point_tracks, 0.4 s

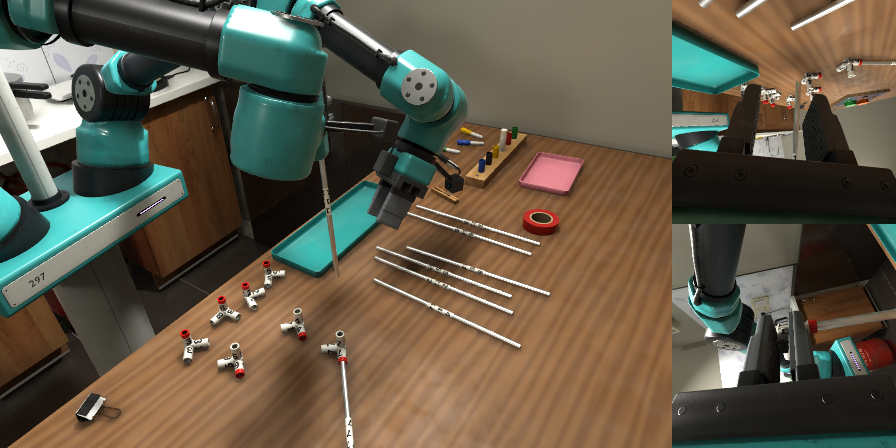R -25 -153 647, 18 -34 92, 11 94 33, 12. L 79 -15 776, -42 89 17, 22 28 -94, 40. Camera 533, -8 -83 -55
0: (293.2, 123.2, 0.536)
1: (314.8, 97.8, 0.642)
2: (317.7, 121.6, 0.652)
10: (417.0, 145.9, 0.756)
11: (389.6, 218.6, 0.748)
12: (378.2, 209.0, 0.804)

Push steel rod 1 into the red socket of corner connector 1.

0: (292.7, 104.2, 0.560)
1: (317.0, 112.8, 0.676)
2: (319.2, 126.8, 0.677)
10: (419.5, 140.4, 0.748)
11: (399.9, 216.9, 0.754)
12: (396.2, 207.2, 0.811)
